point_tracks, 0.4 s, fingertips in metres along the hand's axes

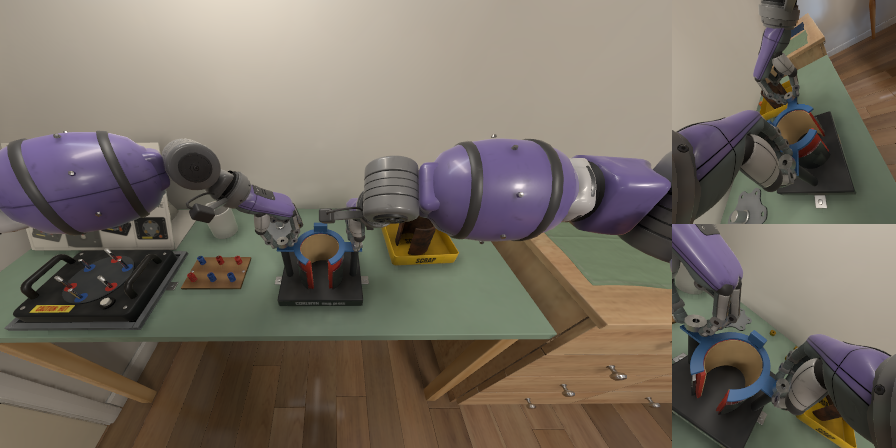R 43 36 487, -1 74 67, -9 -67 74, 18, tips 16 31 124, 24 63 125, 6 64 125, -10 43 56. L -117 36 488, -1 74 67, -92 26 -30, 17, tips 16 -30 124, 24 -63 126, 6 -62 125, -10 -42 56. Base. Head 0 42. Camera 1305, 0 -74 -67
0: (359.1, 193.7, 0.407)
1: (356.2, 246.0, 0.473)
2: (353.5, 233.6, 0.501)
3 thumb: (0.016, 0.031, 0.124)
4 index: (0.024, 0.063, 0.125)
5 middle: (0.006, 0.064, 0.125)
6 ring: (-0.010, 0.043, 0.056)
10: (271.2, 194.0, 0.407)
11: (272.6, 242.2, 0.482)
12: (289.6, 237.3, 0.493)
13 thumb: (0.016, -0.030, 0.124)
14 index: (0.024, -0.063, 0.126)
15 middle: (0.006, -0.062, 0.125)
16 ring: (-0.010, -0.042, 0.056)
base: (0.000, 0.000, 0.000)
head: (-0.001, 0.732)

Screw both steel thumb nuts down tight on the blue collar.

0: (359.4, 193.3, 0.408)
1: (351.6, 242.3, 0.481)
2: (358.6, 236.5, 0.494)
3 thumb: (0.016, 0.030, 0.123)
4 index: (0.025, 0.063, 0.125)
10: (270.7, 194.2, 0.408)
11: (274.4, 237.5, 0.494)
12: (287.7, 242.4, 0.483)
13 thumb: (0.015, -0.029, 0.124)
14 index: (0.023, -0.063, 0.126)
15 middle: (0.006, -0.063, 0.124)
16 ring: (-0.010, -0.042, 0.055)
